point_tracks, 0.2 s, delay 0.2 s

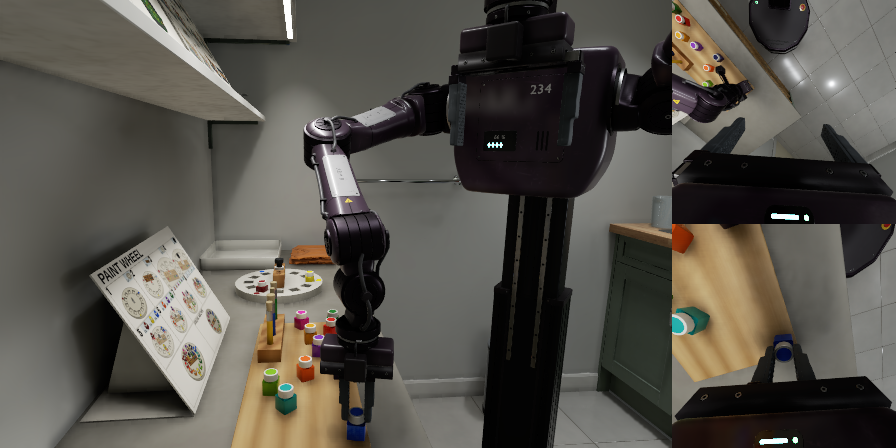R 33 300 661, 0 98 18, 99 3 -14, 25. L 200 -103 481, -1 98 18, 78 12 -61, 110. Base. Camera 470, 1 -98 -18
0: (356.8, 340.4, 0.640)
1: (341.7, 409.0, 0.664)
2: (369.8, 411.6, 0.658)
10: (514.8, 24.5, 0.460)
11: (568.7, 133.8, 0.442)
12: (452.7, 135.2, 0.521)
base: (0.000, 0.000, 0.000)

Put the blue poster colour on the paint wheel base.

0: (358.2, 307.6, 0.629)
1: (350.2, 378.9, 0.652)
2: (363.0, 380.1, 0.649)
10: (514.4, 24.4, 0.460)
11: (568.4, 133.6, 0.442)
12: (452.5, 135.1, 0.522)
